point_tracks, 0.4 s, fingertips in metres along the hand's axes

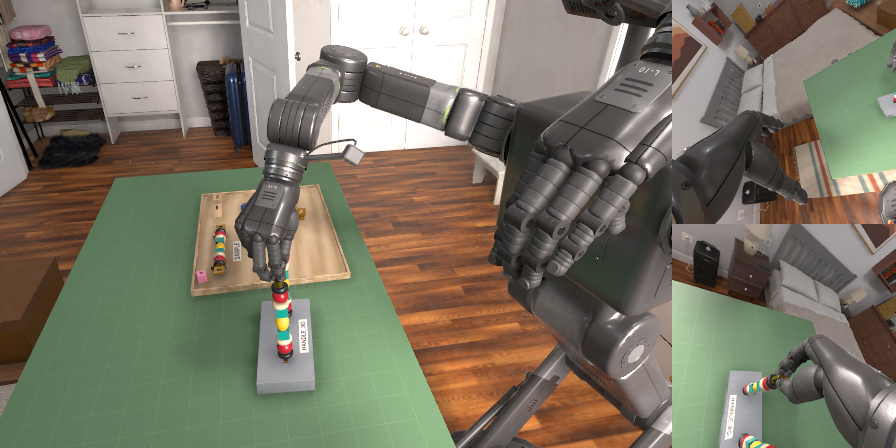R -86 71 734, 1 86 51, -38 47 -80, 0, tips 12 39 123, 20 52 124, 6 55 125, -10 42 56, -22 42 51. L 180 11 385, 1 86 51, 90 -22 36, 96, tips 15 12 123, 21 -106 124, 4 -106 125, -13 -107 122, -28 -104 102. Base. Camera 643, 0 -86 -51
0: (272.6, 199.9, 0.674)
1: (281.3, 266.4, 0.742)
2: (275.0, 273.6, 0.726)
3 thumb: (0.012, 0.039, 0.123)
4 index: (0.020, 0.052, 0.124)
5 middle: (0.006, 0.055, 0.125)
6 ring: (-0.010, 0.042, 0.056)
7 little: (-0.022, 0.042, 0.051)
10: (603.6, 84.2, 0.324)
11: (612.8, 220.2, 0.406)
12: (505.4, 254.1, 0.363)
13 thumb: (0.015, 0.012, 0.123)
14 index: (0.021, -0.106, 0.124)
15 middle: (0.004, -0.106, 0.125)
16 ring: (-0.013, -0.107, 0.122)
17 little: (-0.028, -0.104, 0.102)
base: (0.000, 0.000, 0.000)

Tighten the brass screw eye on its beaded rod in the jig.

0: (271.6, 199.1, 0.673)
1: (281.4, 265.9, 0.742)
2: (273.5, 272.6, 0.727)
3 thumb: (0.021, 0.077, 0.101)
4 index: (0.020, 0.036, 0.116)
5 middle: (0.005, 0.033, 0.111)
6 ring: (-0.010, 0.043, 0.056)
7 little: (-0.021, 0.041, 0.052)
10: (603.7, 84.2, 0.324)
11: (612.9, 220.1, 0.406)
12: (505.4, 254.1, 0.363)
